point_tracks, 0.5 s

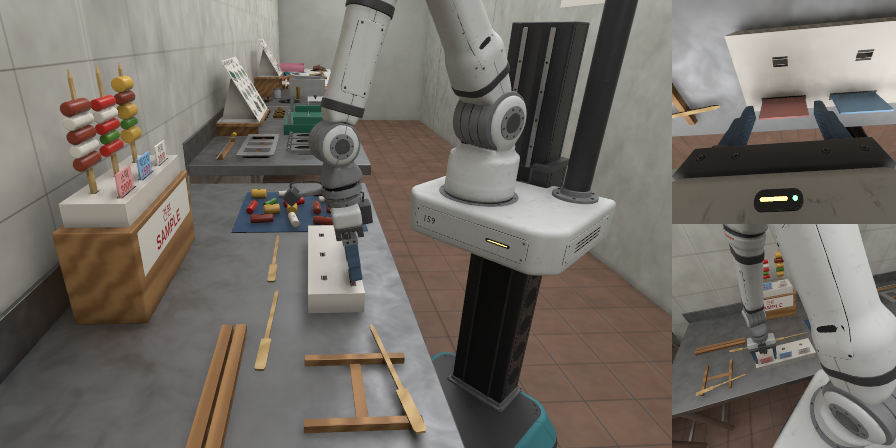R 32 70 807, 16 91 39, -7 -39 92, 76. Base. Camera 451, 1 -92 -39
0: (342.4, 200.7, 0.760)
1: (355.1, 274.3, 0.763)
2: (349.6, 249.9, 0.851)
base: (0.000, 0.000, 0.000)

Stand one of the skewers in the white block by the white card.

0: (342.6, 194.8, 0.756)
1: (355.3, 268.8, 0.759)
2: (349.7, 244.9, 0.847)
